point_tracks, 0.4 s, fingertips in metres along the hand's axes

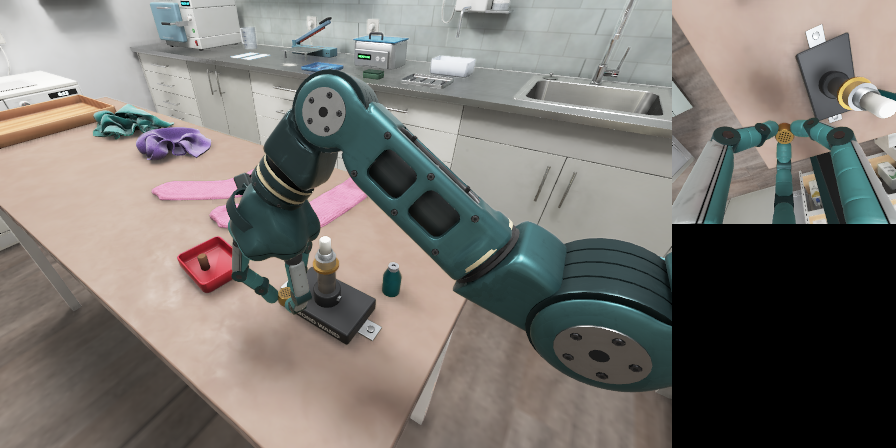R -66 90 428, 1 80 60, 100 -4 4, 18, tips 0 -16 152, 15 9 152, -15 9 152. Base. Camera 460, -2 -80 -60
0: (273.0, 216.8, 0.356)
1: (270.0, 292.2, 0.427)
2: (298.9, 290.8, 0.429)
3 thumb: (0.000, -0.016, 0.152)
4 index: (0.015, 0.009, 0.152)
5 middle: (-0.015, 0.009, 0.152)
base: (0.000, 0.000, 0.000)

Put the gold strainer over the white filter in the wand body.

0: (306.9, 147.6, 0.375)
1: (304.5, 230.9, 0.446)
2: (321.2, 230.1, 0.446)
3 thumb: (0.000, -0.009, 0.148)
4 index: (0.005, 0.003, 0.146)
5 middle: (-0.005, 0.003, 0.147)
